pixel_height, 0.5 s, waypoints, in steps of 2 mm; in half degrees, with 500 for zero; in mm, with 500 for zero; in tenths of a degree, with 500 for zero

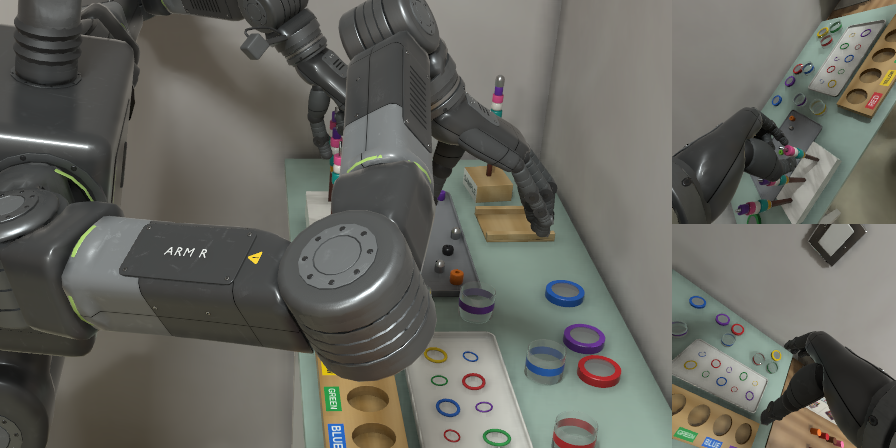R 165 529 987, 0 100 0, 100 0 7, 96, tips 15 -12 123, 21 106 124, 4 106 125, -13 107 122, -28 104 102. L 32 645 1367, 1 100 4, -93 0 36, 11, tips 15 -28 125, 15 -65 126, 7 -43 71, -10 -41 63, -21 -39 57. Base. Camera 1584, 2 48 88, 100 -4 0

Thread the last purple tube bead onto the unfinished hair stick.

R477213527 L340141476500500500502t500500500i500499500m500500503r500501503l500500502 B500500500
